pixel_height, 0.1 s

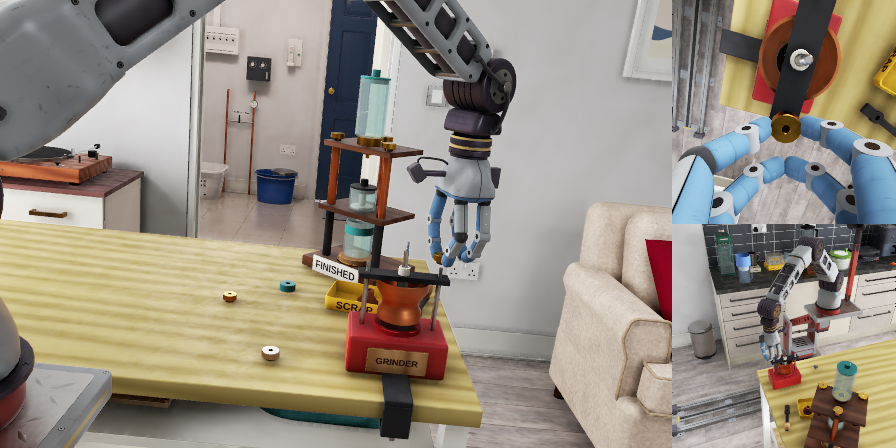R 205 268 874, 1 100 0, -28 0 96, 18, tips 18 -15 147, 18 19 147, -18 6 143, -18 -6 143. Base. Camera 454, 3 26 96, 100 -10 0

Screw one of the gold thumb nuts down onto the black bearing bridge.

R454254184500500500485t500514495i500480493m500492496r500508496 B500500500
